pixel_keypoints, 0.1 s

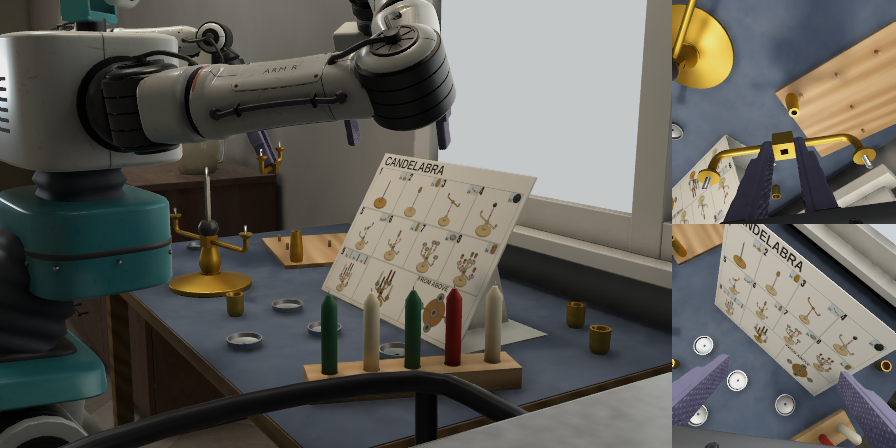R 89 -126 1119, 17 83 53, 90 8 -42, 128. L -137 -132 1562, 39 91 13, 14 -20 97, 25. Base. Camera 401, 0 -98 -19

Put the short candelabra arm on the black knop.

R549252500514366500609372500 L391297478415382461410383477 B500500500
